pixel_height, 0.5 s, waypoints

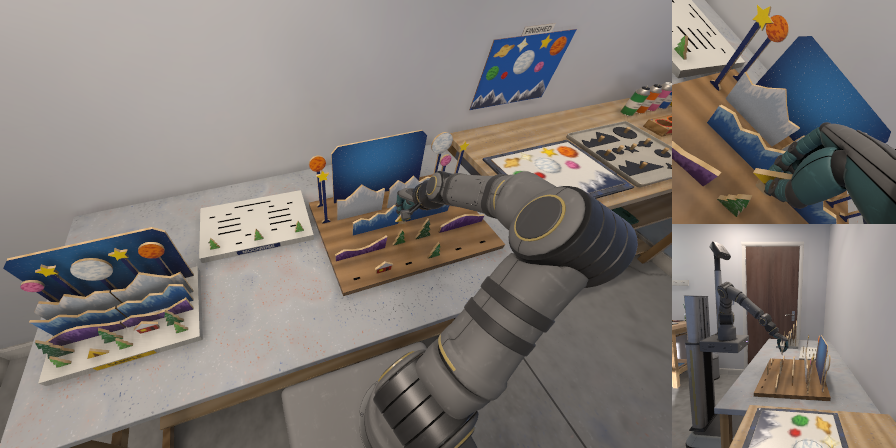R 183 614 566, 0 100 0, -30 0 95, 2, tips 13 31 105, 18 45 106, 3 46 105. Base. Head -18 49. Camera 760, 0 75 66, 100 0 0

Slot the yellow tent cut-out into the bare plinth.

R326209149500503500498t501508498i499495498m500497499
